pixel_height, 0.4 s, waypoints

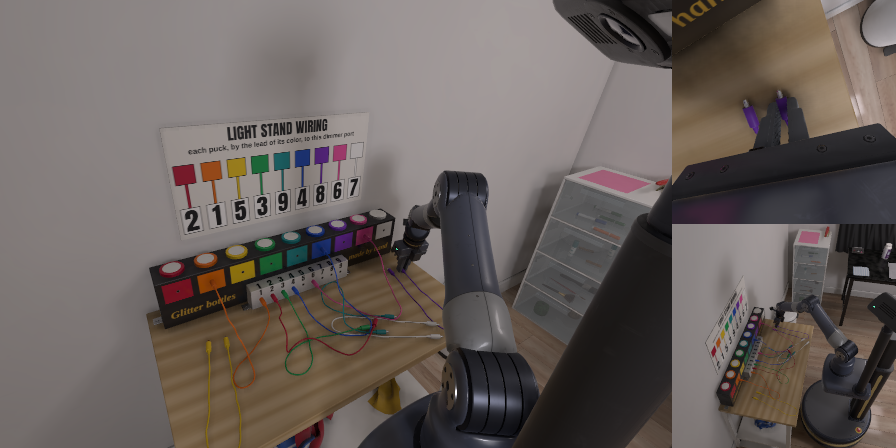R 267 697 963, -9 98 18, 91 1 41, 11. Base. Camera 712, 3 49 87, 100 -5 0

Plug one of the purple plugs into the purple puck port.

R404253079500499500489
